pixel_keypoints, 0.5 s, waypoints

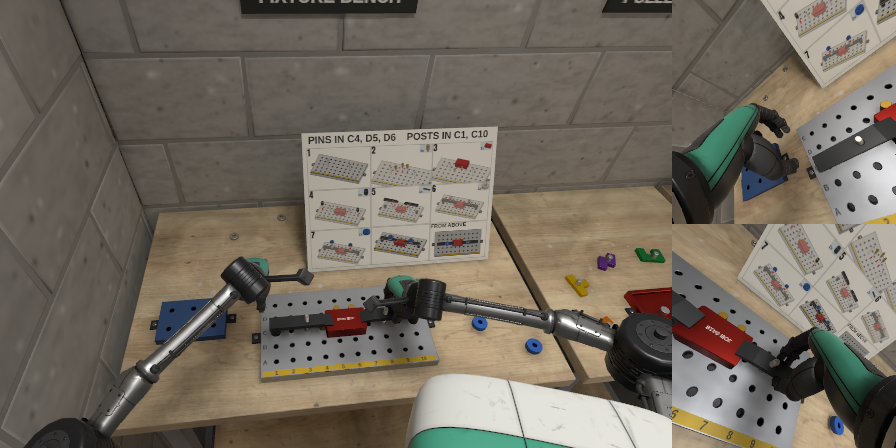R 132 200 960, -4 70 71, -13 -71 70, 23, tips 15 27 124, 23 66 126, 5 65 125, -10 43 56, -22 42 51. L -162 155 908, -6 70 71, 13 71 -69, 43, tips 15 -18 125, 24 -76 126, 7 -75 126, -10 -40 66, -21 -39 59. Base. Camera 888, 4 -70 -71

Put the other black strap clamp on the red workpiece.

R564581500559646493553611507t500491500i500510500m500510500r500499504l500499503 L421552499425625497425586502t500500500i500500500m500500500r500500500l500500500 B499500500
